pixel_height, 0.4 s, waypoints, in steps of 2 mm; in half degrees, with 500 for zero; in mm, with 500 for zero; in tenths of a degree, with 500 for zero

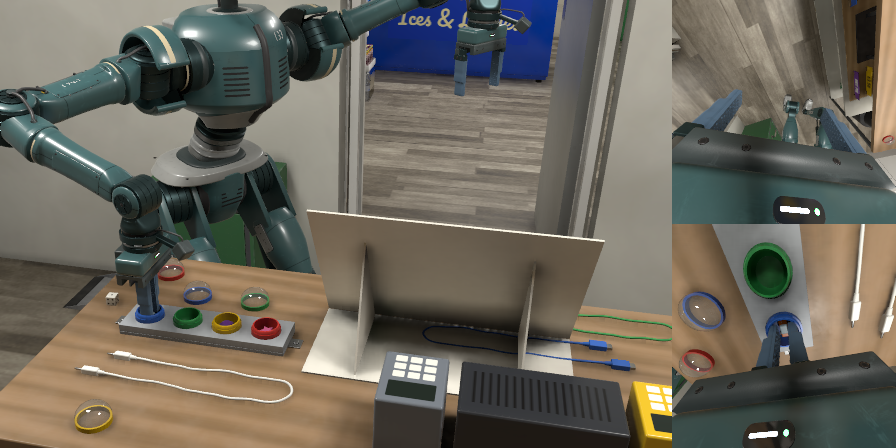R -316 676 1065, -1 100 0, -21 0 -98, 13. L 302 397 1506, 0 100 0, -73 0 -69, 110. Base. Camera 1492, 0 43 90, 100 -1 0

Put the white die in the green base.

R147288426 L476084547 B500500500
